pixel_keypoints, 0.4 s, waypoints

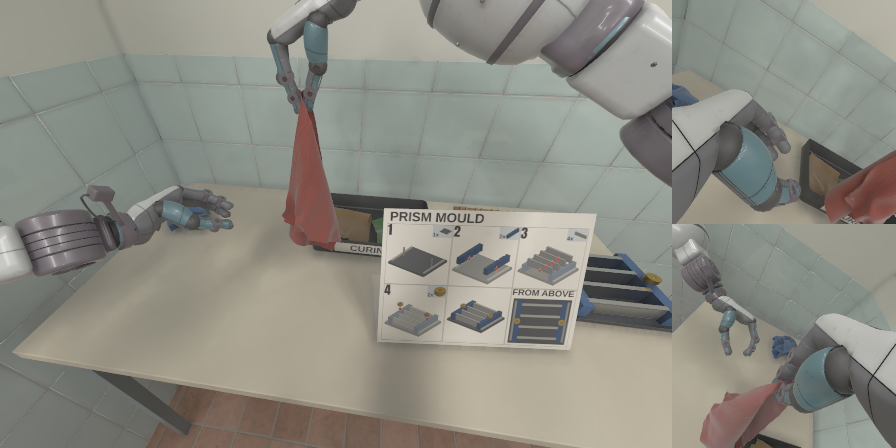R -58 -220 473, 0 77 64, -97 -17 20, 0, tips 19 53 153, 30 65 156, 5 63 154. L -249 -19 585, 83 18 52, 33 60 -73, 39, tips 21 -28 153, 30 -87 155, 6 -87 154. Base. Head 6 40. Camera 587, 0 -77 -64

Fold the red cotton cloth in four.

R461188502472314504462314500t505528488i498480491m501492496 L324467499388497499387474499t500500500i500500500m500499500 B500500500
